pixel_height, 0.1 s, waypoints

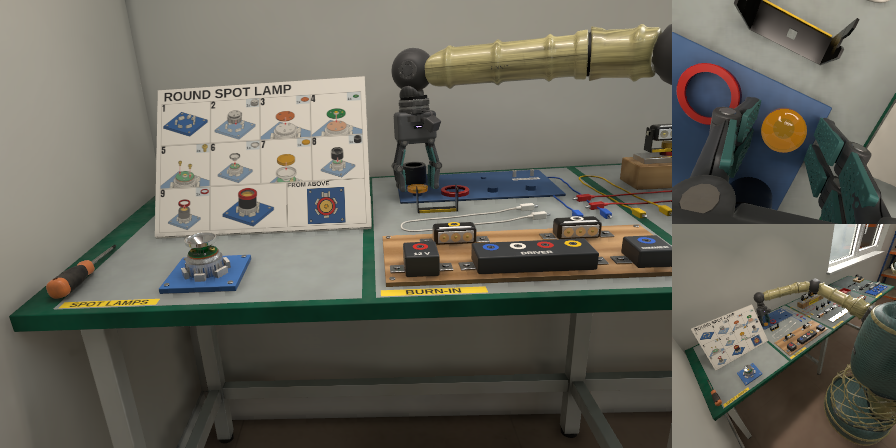R 152 331 1102, 1 99 -11, -100 0 -9, 57. Base. Camera 367, -3 35 93, 100 7 0

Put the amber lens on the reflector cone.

R416179038500500500484 B500500500
